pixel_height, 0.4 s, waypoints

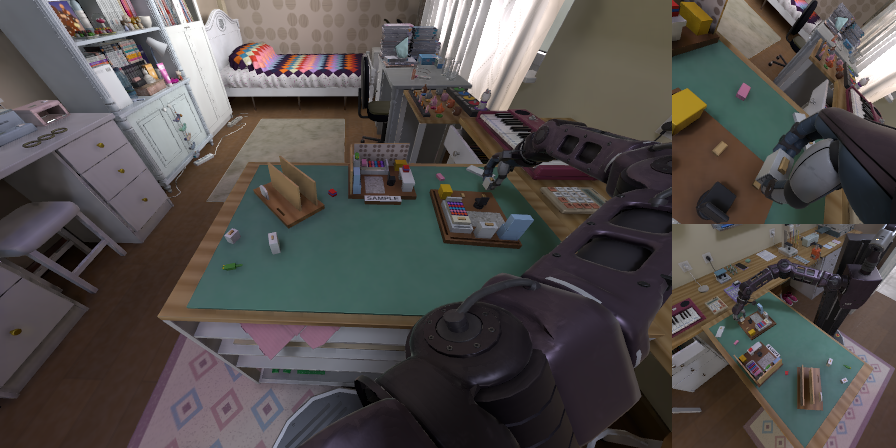R 442 387 538, 0 100 0, 7 0 100, 25, tips 13 20 104, 19 57 106, 6 57 105, -9 36 47, -18 35 43. Base. Head -38 46. Camera 470, -1 72 69, 100 1 0

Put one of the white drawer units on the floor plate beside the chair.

R487187057500504499485t501513496i499494498m500493497r501499500l501499500 B500500500
